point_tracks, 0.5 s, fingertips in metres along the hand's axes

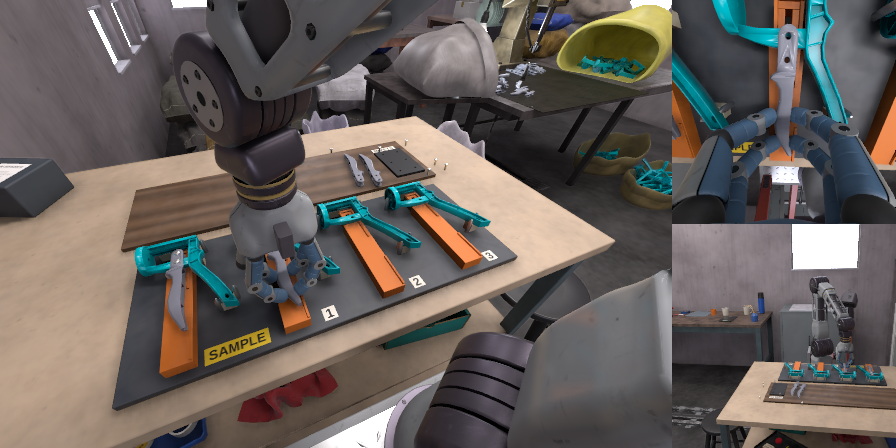R -70 78 379, 0 74 67, 90 -29 32, 12, tips 18 -15 146, 18 13 146, -18 12 146, -18 -12 146. Base. Head -22 42. Camera 359, 0 -74 -68
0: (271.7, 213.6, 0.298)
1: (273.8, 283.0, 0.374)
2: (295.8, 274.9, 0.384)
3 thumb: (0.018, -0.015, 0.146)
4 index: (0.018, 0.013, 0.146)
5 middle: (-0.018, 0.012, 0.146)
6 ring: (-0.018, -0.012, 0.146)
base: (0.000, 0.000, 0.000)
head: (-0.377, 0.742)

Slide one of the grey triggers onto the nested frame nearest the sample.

0: (268.7, 203.2, 0.312)
1: (275.5, 270.2, 0.390)
2: (288.7, 265.5, 0.396)
3 thumb: (0.018, -0.013, 0.145)
4 index: (0.018, 0.010, 0.145)
5 middle: (-0.018, 0.009, 0.145)
6 ring: (-0.018, -0.009, 0.145)
